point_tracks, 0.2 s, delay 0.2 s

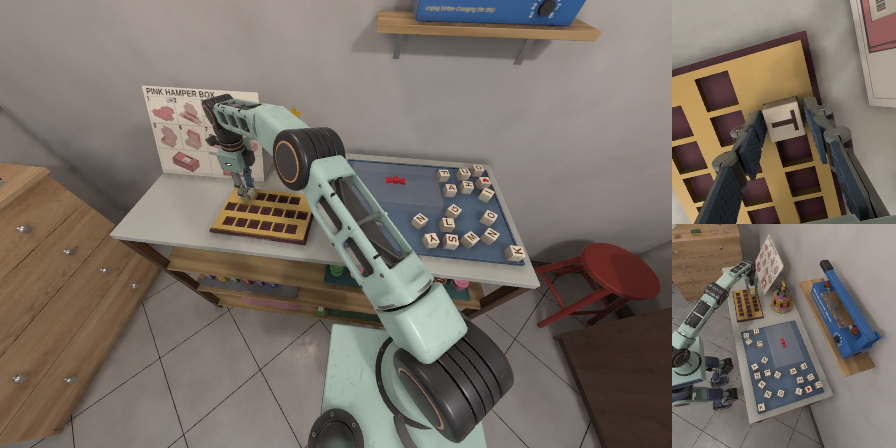R -311 -119 784, -10 57 81, 16 -80 58, 42. Base. Camera 1431, 0 -59 -81
0: (237.3, 161.6, 0.686)
1: (242.4, 195.4, 0.765)
2: (249.4, 182.8, 0.802)
base: (0.000, 0.000, 0.000)

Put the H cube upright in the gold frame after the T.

0: (236.6, 160.3, 0.682)
1: (241.8, 194.5, 0.761)
2: (248.9, 181.7, 0.798)
